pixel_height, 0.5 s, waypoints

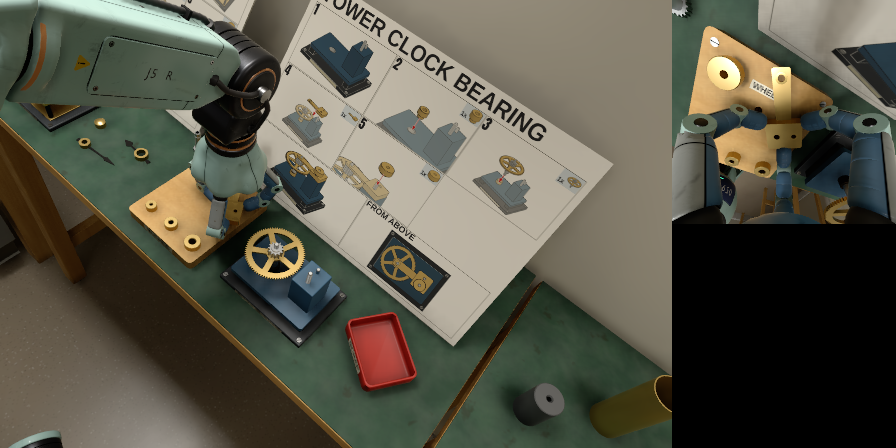R -41 596 416, 0 100 0, 77 0 -64, 40, tips 0 -29 132, 24 14 132, -23 13 132. Base. Camera 612, 16 81 56, 98 -19 0

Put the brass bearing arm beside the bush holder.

R228207025500500500508t500496501i503502501m496503501 B500500500
